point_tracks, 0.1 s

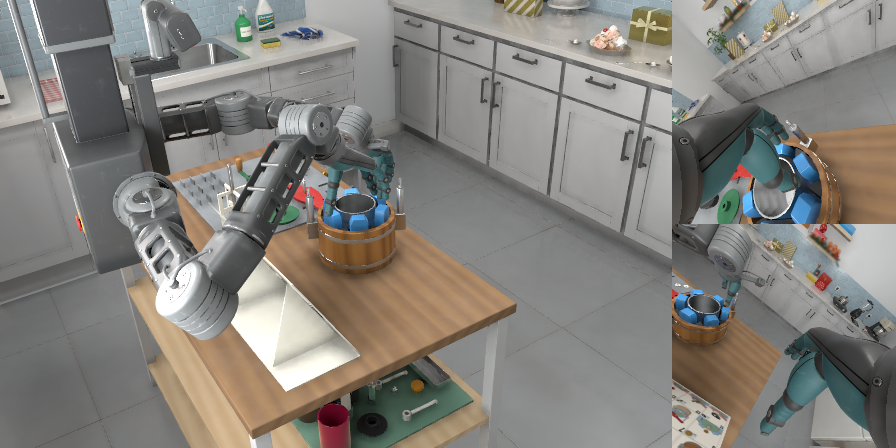R 34 -46 1327, 6 86 51, 81 -34 48, 96, tips 15 -12 123, 21 106 124, 4 106 125, -13 107 122. L 113 -105 1718, 5 86 51, -48 47 -74, 56, tips 15 -11 125, 24 -82 125, 6 -82 125, -10 -41 66. Base. Camera 1035, -6 -86 -51
0: (349.5, 143.8, 1.265)
1: (328.4, 209.3, 1.298)
2: (375.1, 190.3, 1.355)
3: (0.015, -0.012, 0.123)
4: (0.021, 0.106, 0.124)
5: (0.004, 0.106, 0.125)
6: (-0.013, 0.107, 0.122)
10: (378.2, 138.7, 1.656)
11: (372.6, 188.4, 1.690)
12: (385.5, 175.8, 1.746)
13: (0.015, -0.011, 0.125)
14: (0.024, -0.082, 0.125)
15: (0.006, -0.082, 0.125)
16: (-0.010, -0.041, 0.066)
base: (0.000, 0.000, 0.000)

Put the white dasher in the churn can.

0: (349.1, 144.0, 1.266)
1: (328.0, 209.5, 1.299)
2: (374.6, 190.4, 1.355)
10: (377.7, 138.8, 1.657)
11: (372.2, 188.4, 1.690)
12: (385.1, 175.9, 1.746)
base: (-0.003, 0.046, -0.084)
